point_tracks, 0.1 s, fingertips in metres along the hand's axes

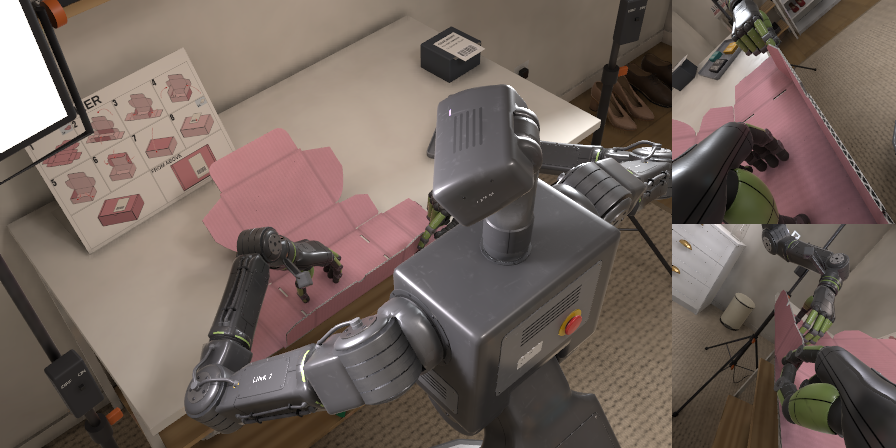R 222 29 1631, -25 80 55, -83 11 -54, 0, tips 33 78 95, 29 109 121, 5 40 64, -10 38 59, -22 38 54. L -33 127 1557, 9 69 72, -75 52 -41, 61, tips 16 -10 124, 21 -85 125, 4 -86 125, -12 -88 122, -27 -87 110. Base. Camera 2017, -9 -69 -72
0: (458.0, 190.0, 1.565)
1: (442.8, 235.9, 1.636)
2: (435.6, 237.1, 1.625)
3 thumb: (0.033, 0.078, 0.095)
4 index: (0.029, 0.109, 0.121)
5 middle: (0.005, 0.040, 0.064)
6 ring: (-0.010, 0.038, 0.059)
7 little: (-0.022, 0.038, 0.054)
10: (312.3, 246.2, 1.470)
11: (303.4, 296.8, 1.540)
12: (333.5, 274.8, 1.573)
13 thumb: (0.016, -0.010, 0.124)
14 index: (0.021, -0.085, 0.125)
15 middle: (0.004, -0.086, 0.125)
16 ring: (-0.012, -0.088, 0.122)
17 little: (-0.027, -0.087, 0.110)
base: (0.000, 0.000, 0.000)

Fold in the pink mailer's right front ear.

0: (442.3, 183.8, 1.573)
1: (427.9, 229.8, 1.644)
2: (420.7, 230.9, 1.634)
4 index: (0.028, 0.109, 0.121)
7 little: (-0.021, 0.037, 0.055)
10: (312.8, 252.2, 1.479)
11: (303.6, 302.8, 1.548)
12: (334.2, 280.5, 1.582)
13 thumb: (0.015, -0.009, 0.124)
14 index: (0.021, -0.086, 0.125)
17 little: (-0.027, -0.090, 0.109)
